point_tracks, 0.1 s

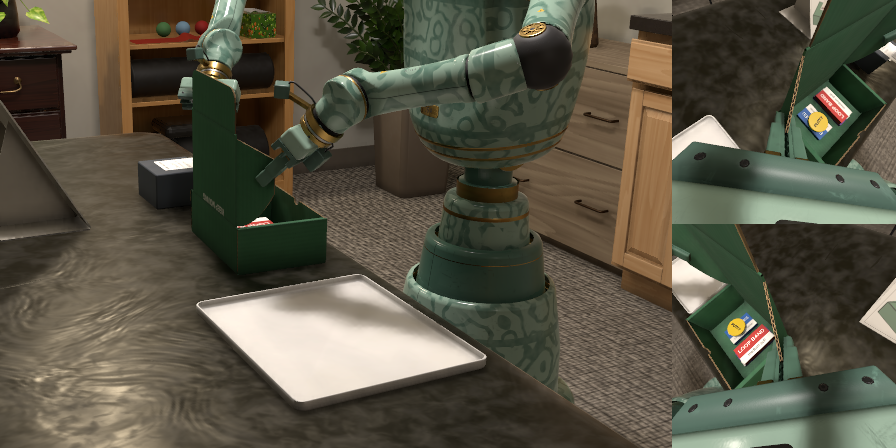R -257 -166 1908, -12 88 -45, -99 -7 14, 2. L -114 -77 1641, -67 56 49, 41 -27 87, 2. Base. Camera 1294, 3 -95 -31
0: (210.9, 83.7, 1.962)
1: (205.4, 135.9, 1.906)
2: (194.0, 135.3, 1.909)
10: (313.5, 131.5, 1.582)
11: (268.5, 174.5, 1.650)
12: (262.2, 177.7, 1.631)
base: (0.000, 0.000, 0.000)

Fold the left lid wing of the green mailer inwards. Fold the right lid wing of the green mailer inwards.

0: (218.2, 84.0, 1.958)
1: (207.8, 136.5, 1.904)
2: (198.0, 135.7, 1.909)
10: (316.8, 130.1, 1.596)
11: (269.3, 174.6, 1.656)
12: (264.8, 177.7, 1.637)
